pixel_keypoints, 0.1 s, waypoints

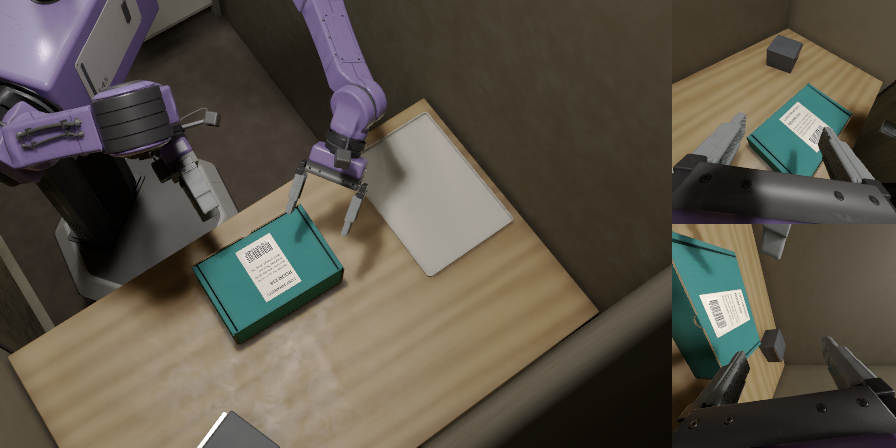R -222 -26 1395, 51 86 -2, 18 -13 -98, 94. L -30 -12 1408, -33 90 29, -92 -37 10, 94. Base. Camera 1527, 4 -35 -94

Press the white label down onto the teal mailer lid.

done
